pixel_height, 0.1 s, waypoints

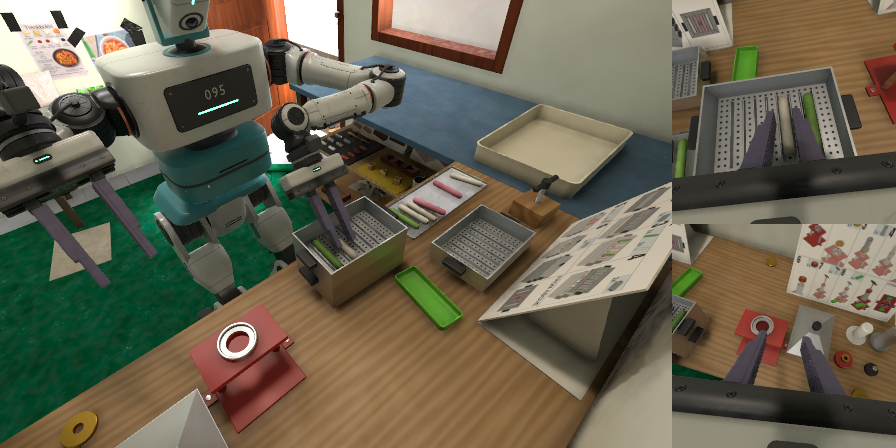R -290 329 288, 51 74 -43, -64 0 -77, 52. L -2 497 490, 39 76 -51, -80 0 -60, 25. Base. Camera 600, -2 68 73, 100 3 0

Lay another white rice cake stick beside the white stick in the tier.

R124263271499499500500 L344216159499501500500 B500500500
